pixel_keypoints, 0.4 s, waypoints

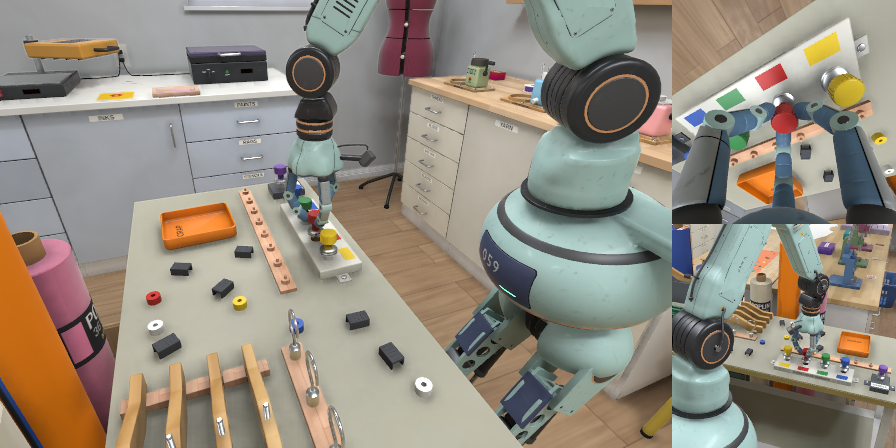R -38 -16 717, -2 87 50, -59 39 -70, 21, tips 0 -18 146, 16 10 147, -16 8 146. Base. Camera 412, 1 -87 -50

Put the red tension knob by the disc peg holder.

R478388497480477492478488501t500514493i481488489m520492489 B500500500
